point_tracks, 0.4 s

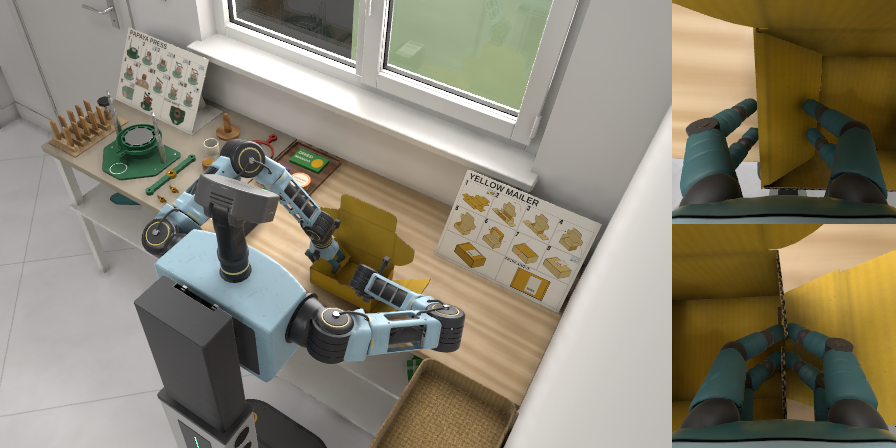R 139 201 1821, 28 23 93, 84 42 -36, 0, tips 17 -5 130, 19 9 130, -19 6 131, -19 -7 131. L -27 116 1870, 9 50 86, 86 40 -32, 46, tips 18 27 131, 19 -35 131, -19 -35 131, -19 34 131. Base. Camera 1492, 3 -69 -72
0: (371.9, 283.9, 1.709)
1: (377.8, 287.9, 1.824)
2: (383.5, 290.9, 1.817)
3: (0.017, -0.005, 0.130)
4: (0.019, 0.009, 0.130)
5: (-0.019, 0.006, 0.131)
6: (-0.019, -0.007, 0.131)
10: (322.0, 241.9, 1.766)
11: (335.2, 264.6, 1.859)
12: (317.2, 255.6, 1.880)
13: (0.018, 0.027, 0.131)
14: (0.019, -0.035, 0.131)
15: (-0.019, -0.035, 0.131)
16: (-0.019, 0.034, 0.131)
base: (0.000, 0.000, 0.000)

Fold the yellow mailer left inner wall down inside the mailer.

0: (371.8, 284.6, 1.711)
1: (377.7, 288.7, 1.827)
2: (383.4, 291.7, 1.820)
3: (0.018, 0.005, 0.125)
4: (0.020, -0.011, 0.120)
5: (-0.018, -0.012, 0.121)
6: (-0.018, 0.010, 0.122)
10: (320.7, 245.8, 1.783)
11: (336.4, 260.2, 1.886)
12: (320.4, 251.9, 1.904)
13: (0.018, 0.020, 0.131)
